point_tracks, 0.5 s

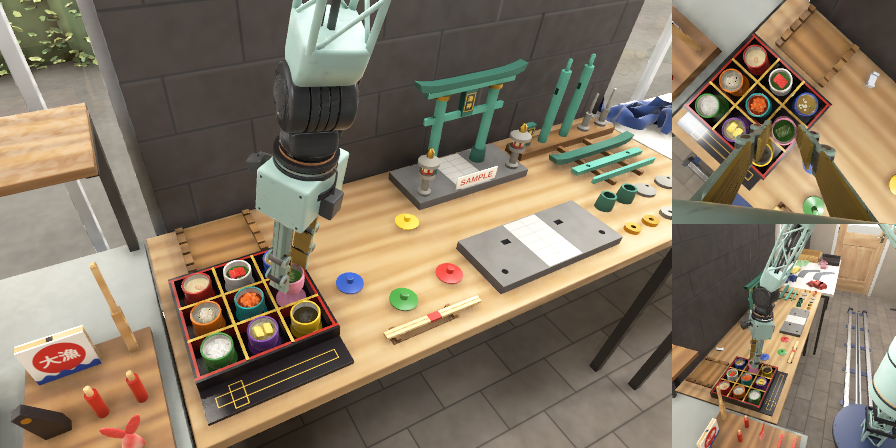R -80 76 789, -16 68 71, 49 -57 66, 51. Base. Camera 1468, 1 -75 -66
0: (296.1, 219.1, 0.703)
1: (277.9, 279.7, 0.765)
2: (300.3, 254.0, 0.812)
base: (0.000, 0.000, 0.000)

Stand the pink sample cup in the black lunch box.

0: (296.7, 231.9, 0.723)
1: (276.8, 292.2, 0.781)
2: (302.5, 262.1, 0.836)
